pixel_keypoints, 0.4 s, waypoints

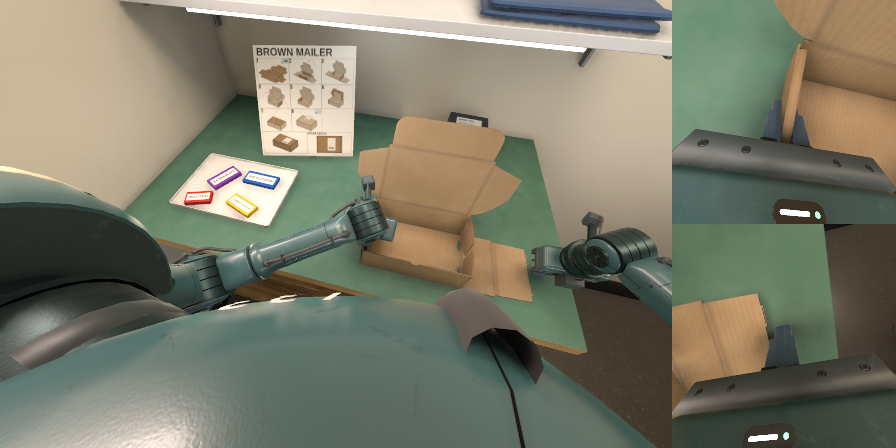R 465 107 612, 13 32 94, 97 17 -20, 0. L 84 9 670, 14 7 99, 96 22 -15, 9. Base. Head 24 53. Camera 569, 0 -60 -80

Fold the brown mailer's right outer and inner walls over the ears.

R728552513689566511698569511 L531502508536507507528504506 B500500500
